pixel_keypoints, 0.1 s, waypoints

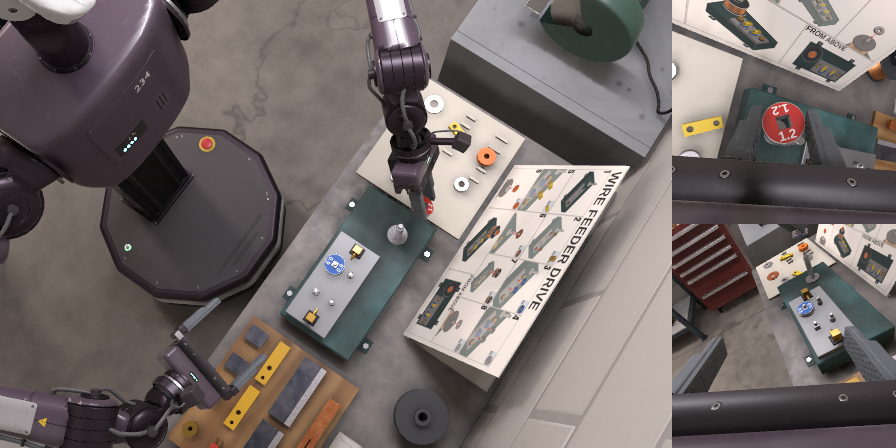R -165 179 1164, 62 -58 54, 61 78 13, 110. L 160 -37 1279, 24 70 67, -38 71 -60, 39. Base. Camera 1401, 0 -23 -97

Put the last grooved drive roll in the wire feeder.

R350718511384598489428688504 L570385465574480469577453468 B500500500
